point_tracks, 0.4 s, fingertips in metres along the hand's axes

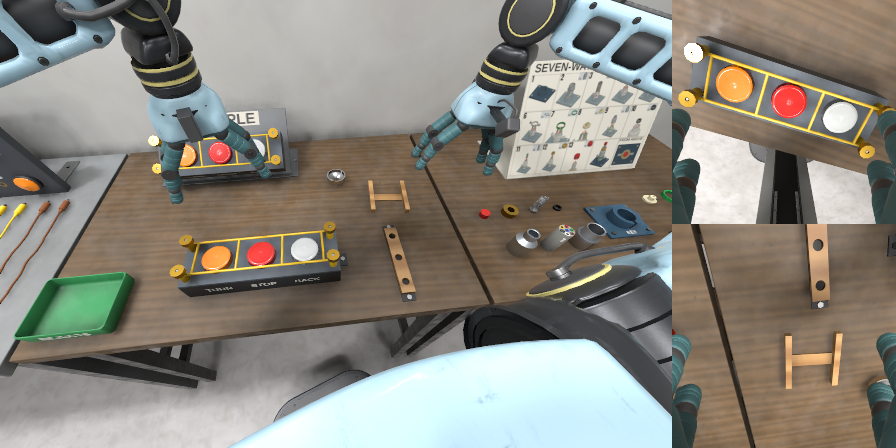R 220 -121 473, -10 62 78, -99 -6 -8, 112, tips 19 -66 131, 19 66 131, -19 66 131, -19 -66 131. L -181 -76 390, 0 60 80, 91 -33 24, 112, tips 19 66 131, 19 -66 131, -19 -66 131, -19 66 131. Base. Camera 529, 0 -60 -80
0: (488.3, 94.2, 0.380)
1: (484.7, 161.8, 0.479)
2: (417.8, 155.9, 0.468)
3 thumb: (0.019, -0.066, 0.131)
4 index: (0.019, 0.066, 0.131)
5 middle: (-0.019, 0.066, 0.131)
6 ring: (-0.019, -0.066, 0.131)
10: (180.9, 97.2, 0.294)
11: (260.6, 162.8, 0.406)
12: (173.7, 186.6, 0.374)
13 thumb: (0.019, 0.066, 0.131)
14 index: (0.019, -0.066, 0.131)
15 middle: (-0.019, -0.066, 0.131)
16 ring: (-0.019, 0.066, 0.131)
base: (0.000, 0.000, 0.000)

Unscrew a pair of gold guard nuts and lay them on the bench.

0: (453.9, 126.7, 0.416)
1: (453.0, 197.0, 0.491)
2: (391.0, 170.3, 0.511)
10: (180.7, 97.2, 0.294)
11: (260.4, 162.8, 0.406)
12: (173.5, 186.6, 0.374)
